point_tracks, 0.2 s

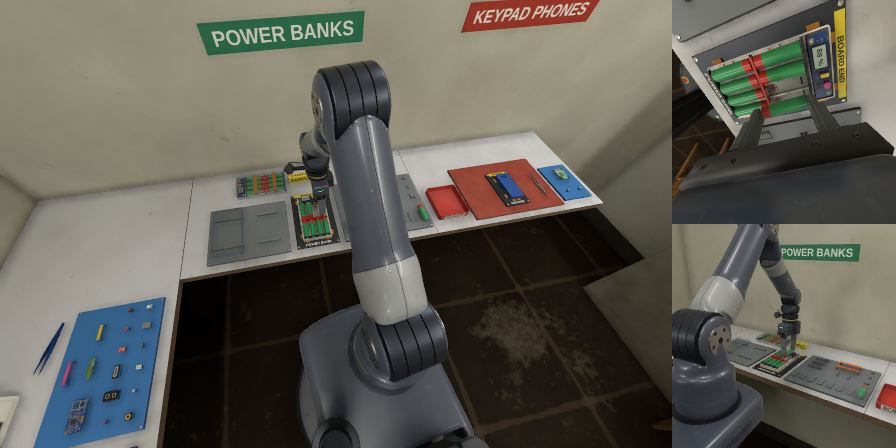R -51 -71 867, 3 62 78, -20 -76 61, 64. Base. Camera 1525, 0 -56 -83
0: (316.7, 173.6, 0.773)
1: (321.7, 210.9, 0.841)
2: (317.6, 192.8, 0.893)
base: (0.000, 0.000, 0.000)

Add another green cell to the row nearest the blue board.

0: (311.3, 174.5, 0.779)
1: (316.3, 210.6, 0.849)
2: (312.9, 194.3, 0.896)
